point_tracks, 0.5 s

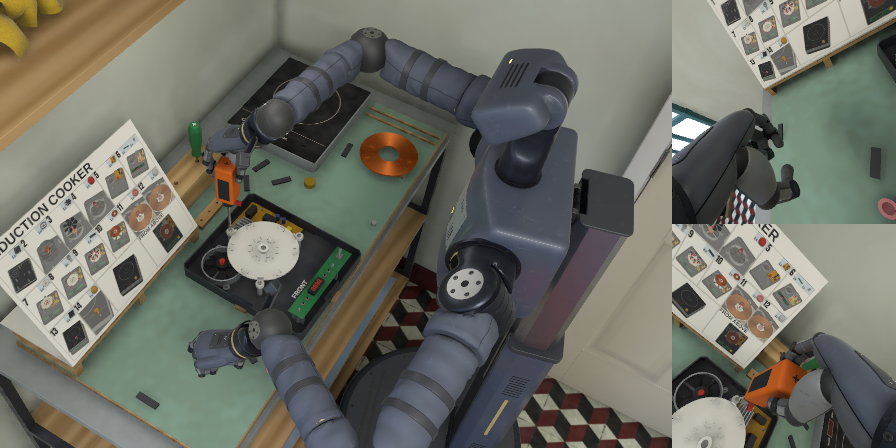R -231 -106 1549, -8 60 79, -92 -35 17, 36, tips 15 20 124, 24 70 125, 6 72 125, -10 43 56, -22 42 51. L -225 266 1408, -8 61 79, 98 20 -6, 14, tips 18 -26 107, 17 -67 108, 6 -44 74, -10 -40 66, -21 -39 59. Base. Camera 2253, 8 -61 -79
0: (223.0, 132.6, 1.453)
1: (237.3, 177.0, 1.544)
2: (213.6, 168.1, 1.553)
3: (0.015, 0.020, 0.124)
4: (0.024, 0.070, 0.125)
5: (0.006, 0.072, 0.125)
6: (-0.010, 0.043, 0.056)
7: (-0.022, 0.042, 0.051)
10: (214.1, 331.0, 1.314)
11: (225.9, 364.0, 1.407)
12: (208.7, 360.3, 1.409)
13: (0.018, -0.026, 0.107)
14: (0.017, -0.067, 0.108)
15: (0.006, -0.044, 0.074)
16: (-0.010, -0.040, 0.066)
17: (-0.021, -0.039, 0.059)
base: (0.000, 0.000, 0.000)

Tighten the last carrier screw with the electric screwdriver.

0: (223.4, 134.9, 1.459)
1: (234.4, 177.8, 1.550)
2: (217.3, 171.4, 1.557)
3: (0.020, 0.060, 0.109)
4: (0.021, 0.050, 0.119)
5: (0.005, 0.051, 0.117)
6: (-0.010, 0.043, 0.055)
7: (-0.021, 0.041, 0.051)
10: (214.2, 330.9, 1.314)
11: (226.0, 363.9, 1.407)
12: (208.8, 360.3, 1.409)
13: (0.017, -0.026, 0.107)
14: (0.018, -0.067, 0.108)
17: (-0.021, -0.039, 0.060)
